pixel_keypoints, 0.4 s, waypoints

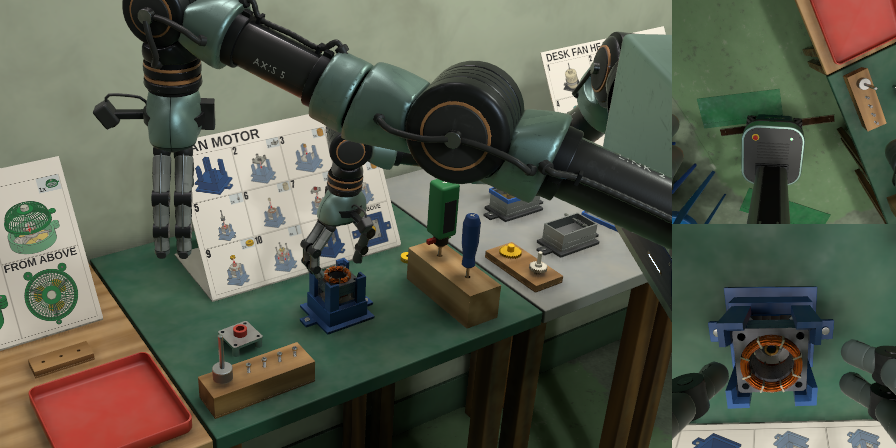R 2 68 1601, -8 86 51, -83 23 -52, 71, tips 0 -44 144, 12 44 145, -12 44 145. L -175 -17 1024, -4 86 51, -4 -51 86, 126, tips 0 75 145, 12 -74 147, -12 -74 147. Base. Camera 964, 1 -87 -49

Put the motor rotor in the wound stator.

R485462453485544456455558457t500513486i500488487m500487486 L339330500350431500337528500 B500500500
